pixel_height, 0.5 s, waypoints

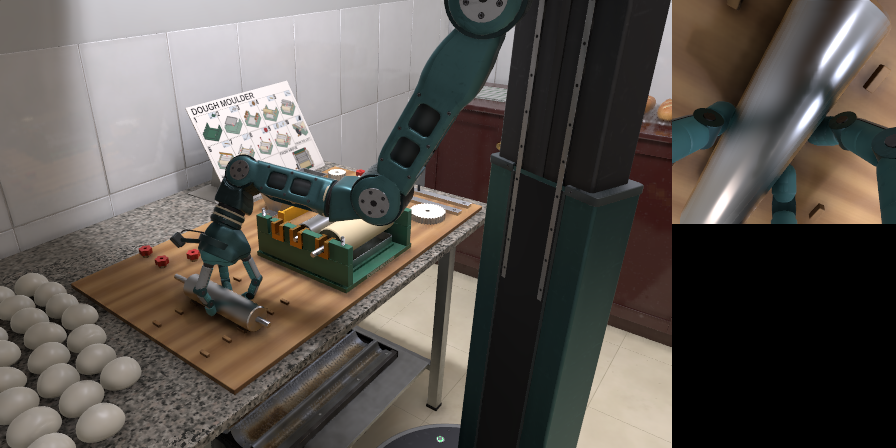R -213 603 905, 0 100 0, 63 0 78, 47, tips 0 -46 153, 22 13 149, -21 12 149. Base. Camera 644, -1 44 90, 100 1 0

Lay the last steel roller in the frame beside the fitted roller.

R232260102503515491484t500538487i477487486m522487487 B500500500
